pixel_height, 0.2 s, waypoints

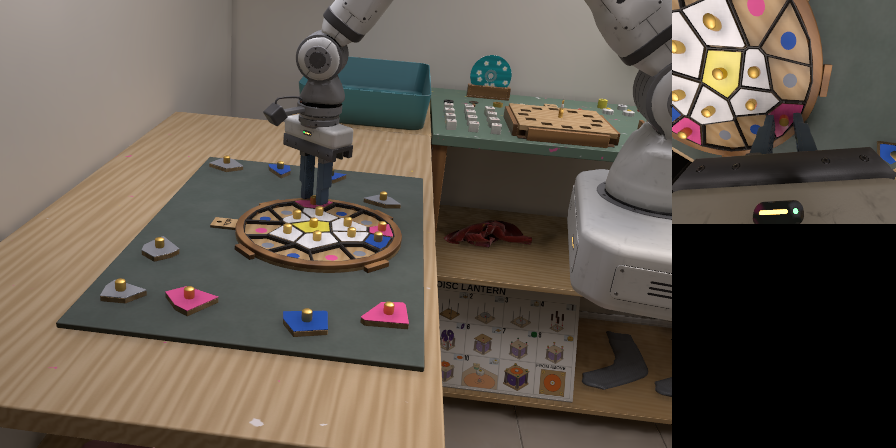R -7 408 1081, 0 100 0, -72 0 69, 24. Camera 447, 3 39 92, 100 -7 0

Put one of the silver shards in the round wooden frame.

R317182056499501501500
